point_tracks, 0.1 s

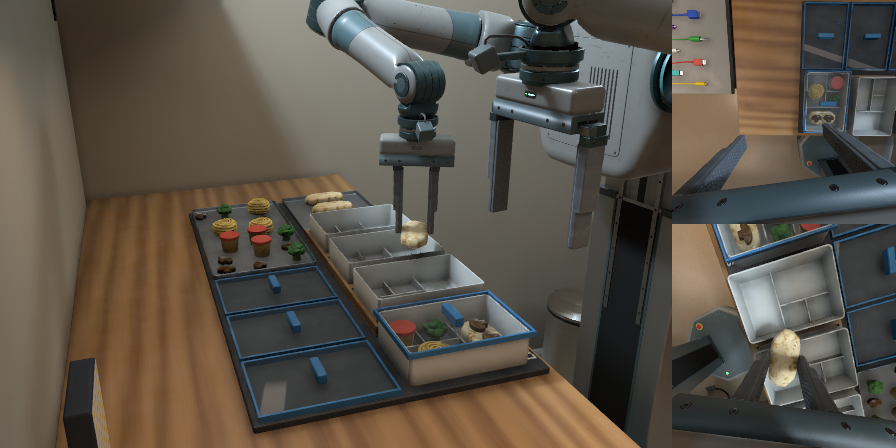R 143 3 1218, 1 93 36, -99 -4 12, 45. L 241 -7 810, 2 93 36, -44 -31 84, 128. Base. Camera 1399, -2 -93 -35
0: (415.6, 160.9, 1.175)
1: (431.5, 225.2, 1.214)
2: (395.6, 223.9, 1.222)
10: (543.5, 119.1, 0.767)
11: (495.0, 199.8, 0.872)
12: (579.8, 237.4, 0.748)
base: (0.000, 0.000, 0.000)

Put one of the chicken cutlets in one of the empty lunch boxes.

0: (440.5, 172.1, 1.116)
1: (455.2, 237.4, 1.163)
2: (419.9, 240.0, 1.154)
10: (543.5, 119.0, 0.767)
11: (495.0, 199.6, 0.872)
12: (579.8, 237.3, 0.748)
base: (0.000, 0.000, 0.001)
